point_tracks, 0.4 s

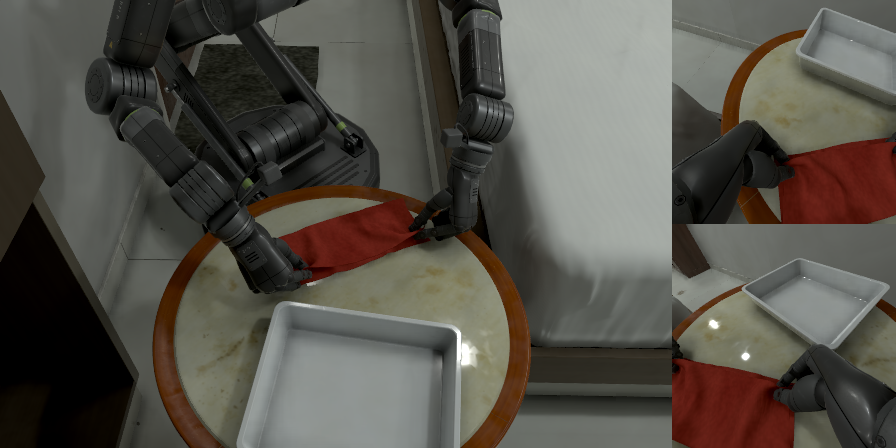R -53 78 930, 48 22 85, 34 85 -40, 0, tips 15 39 125, 17 53 126, 6 45 63, -10 43 56, -22 42 51. L 146 14 988, -68 47 57, -45 -88 18, 0, tips 14 -38 126, 17 -51 125, 6 -45 63, -10 -42 56, -22 -41 51. Camera 1274, 0 -67 -74
0: (260.1, 258.5, 0.827)
1: (301.1, 264.9, 0.934)
2: (304.9, 275.6, 0.926)
3: (0.015, 0.039, 0.125)
4: (0.017, 0.053, 0.126)
5: (0.006, 0.045, 0.063)
6: (-0.010, 0.043, 0.056)
7: (-0.022, 0.042, 0.051)
10: (473.9, 197.3, 0.920)
11: (415.2, 226.0, 0.990)
12: (420.7, 236.0, 0.986)
13: (0.014, -0.038, 0.126)
14: (0.017, -0.051, 0.125)
15: (0.006, -0.045, 0.063)
16: (-0.010, -0.042, 0.056)
17: (-0.022, -0.041, 0.051)

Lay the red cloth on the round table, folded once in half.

0: (260.2, 258.9, 0.823)
1: (299.9, 261.3, 0.932)
2: (306.8, 280.1, 0.918)
3: (0.015, 0.026, 0.124)
4: (0.015, 0.069, 0.125)
5: (0.006, 0.043, 0.073)
6: (-0.010, 0.041, 0.063)
7: (-0.021, 0.040, 0.058)
10: (475.8, 196.9, 0.916)
11: (414.8, 222.0, 0.987)
12: (424.4, 239.7, 0.981)
13: (0.015, -0.026, 0.124)
14: (0.014, -0.069, 0.125)
15: (0.006, -0.042, 0.072)
16: (-0.010, -0.040, 0.065)
17: (-0.021, -0.040, 0.057)
